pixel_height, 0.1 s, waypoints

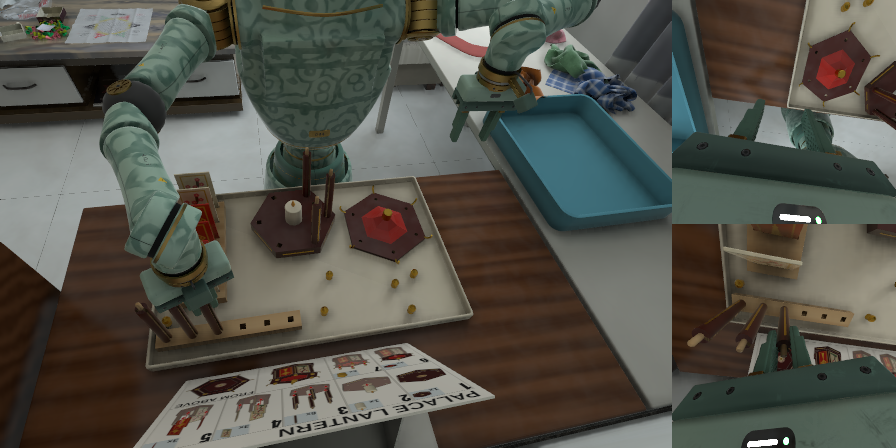R -175 574 249, 1 100 0, 84 0 54, 17. L 308 471 589, 1 100 0, -99 1 -11, 52. Base. Camera 721, 6 80 59, 100 -7 0

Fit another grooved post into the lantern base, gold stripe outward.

R201300158500500500483 L468133249499500500500 B500500500
